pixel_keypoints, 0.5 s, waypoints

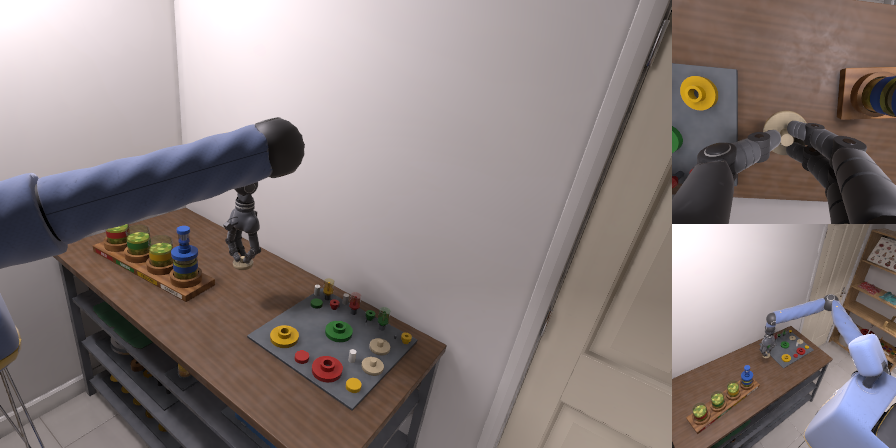R -309 108 1421, -12 89 45, -80 -35 49, 7, tips 0 -15 176, 15 13 178, -15 14 178. Base. Camera 951, 10 -89 -44

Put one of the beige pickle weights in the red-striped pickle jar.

R358446494360498496357495492t500508497i500494498m500494498 B500500500
